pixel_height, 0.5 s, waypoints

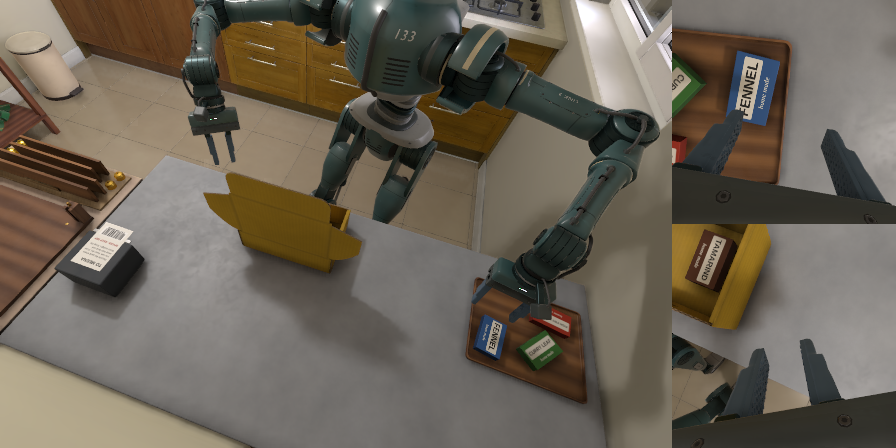R -244 615 605, 13 91 -40, -95 0 -30, 30. L 401 647 235, -8 98 -16, -88 0 47, 73. Base. Camera 762, 7 83 56, 100 -8 0

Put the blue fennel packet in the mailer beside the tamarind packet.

R223157146 L503327073500502500500 B500500500
